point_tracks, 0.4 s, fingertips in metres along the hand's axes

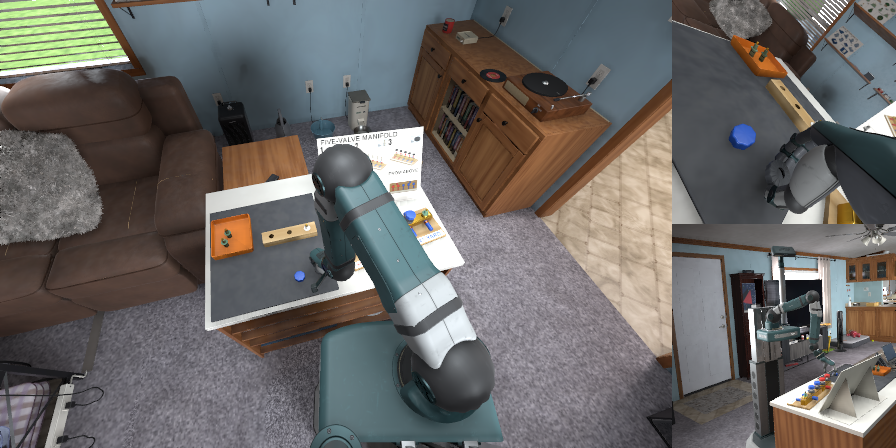R -57 160 968, 0 56 83, -51 -71 48, 32, tips 15 23 124, 24 70 125, 6 71 125. Base. Head 0 56. Camera 1744, 0 -56 -83
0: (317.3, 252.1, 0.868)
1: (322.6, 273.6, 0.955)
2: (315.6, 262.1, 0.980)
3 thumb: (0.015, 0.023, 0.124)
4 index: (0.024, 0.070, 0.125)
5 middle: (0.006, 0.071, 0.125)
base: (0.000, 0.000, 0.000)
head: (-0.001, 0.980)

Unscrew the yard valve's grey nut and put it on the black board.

0: (317.2, 254.5, 0.880)
1: (322.5, 275.6, 0.967)
2: (315.5, 264.0, 0.992)
3 thumb: (0.015, 0.022, 0.124)
4 index: (0.024, 0.071, 0.125)
5 middle: (0.006, 0.072, 0.125)
head: (-0.004, 0.980)
